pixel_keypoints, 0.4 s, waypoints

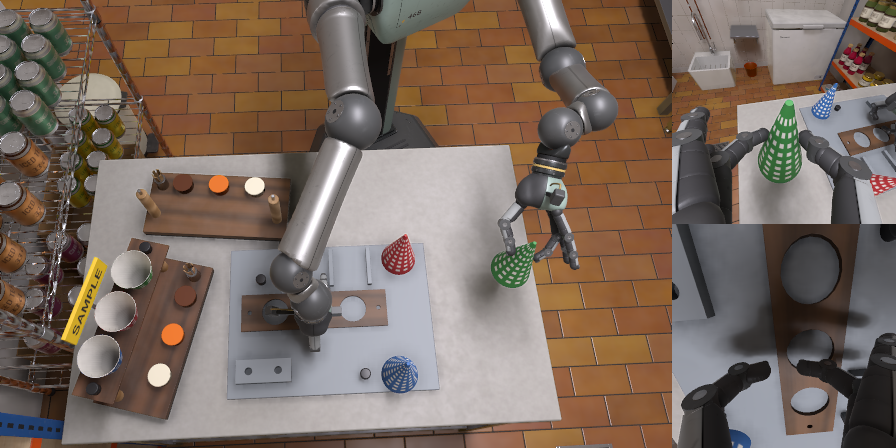R -47 219 1232, -1 35 94, -5 -94 35, 26, tips 0 -23 129, 23 100 131, 0 21 130, -23 102 130. L 359 51 1056, -21 96 18, -97 -23 8, 32, tips 0 25 145, 23 -87 141, 0 -24 146, -23 -87 140. Base. Camera 1255, 1 -39 -92

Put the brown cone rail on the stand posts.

R477634521478667518478633520t500501500i500502498m500500500r500502499 L704447500677535499696542501t500495498m500507498r500500500 B500500500
